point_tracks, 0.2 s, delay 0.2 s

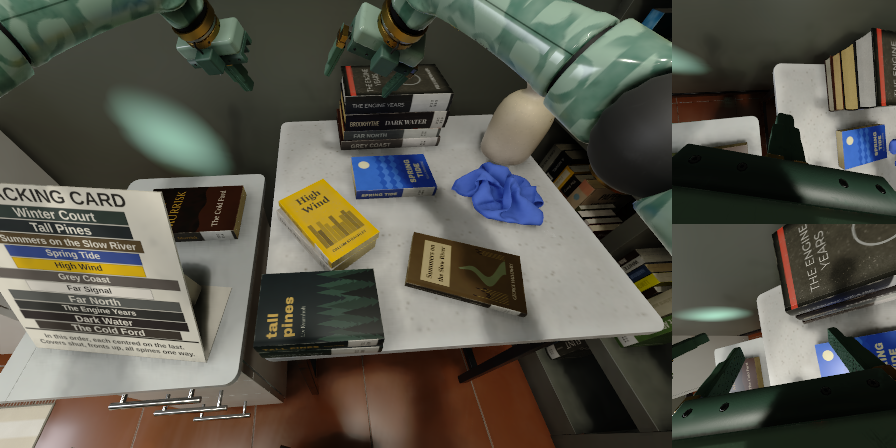R 44 -271 515, -36 11 92, 92 17 34, 110. L -183 -287 562, 27 21 94, 96 7 -29, 0. Base. Head 9 52. Camera 1188, 0 -62 -78
0: (394.7, 28.9, 0.404)
1: (326.1, 65.3, 0.493)
2: (388.1, 89.8, 0.537)
10: (203.3, 31.5, 0.449)
11: (249.7, 81.8, 0.559)
12: (241.2, 82.6, 0.565)
base: (0.000, 0.000, 0.000)
head: (0.150, 0.900)

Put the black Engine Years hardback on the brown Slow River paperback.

0: (394.3, 28.9, 0.404)
1: (325.8, 65.3, 0.493)
2: (387.9, 89.8, 0.537)
10: (203.1, 31.6, 0.449)
11: (249.5, 81.9, 0.559)
12: (241.0, 82.7, 0.565)
base: (0.029, -0.061, 0.038)
